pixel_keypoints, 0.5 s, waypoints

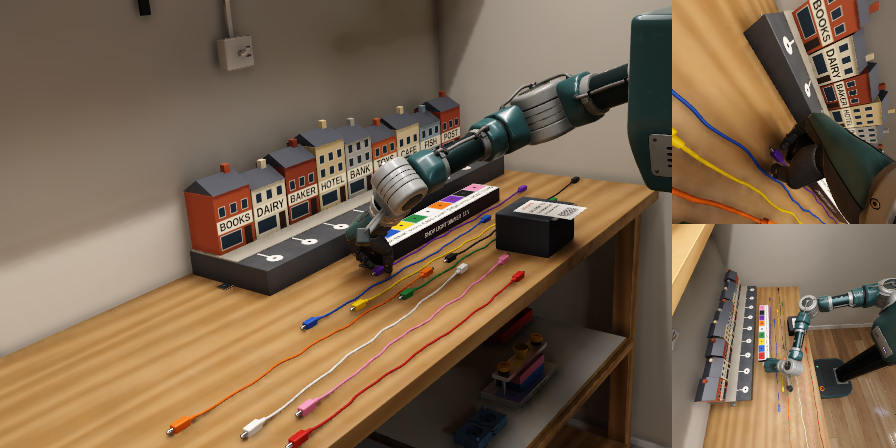R 78 76 1416, 33 73 59, -78 -14 61, 13, tips 15 27 125, 15 66 125, 6 43 74, -10 40 66, -21 39 60. Base. Camera 550, -8 -94 -32

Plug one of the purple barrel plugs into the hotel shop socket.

R521493503548566504536561501t500506500i500496500m500500500l500500500 B500500500
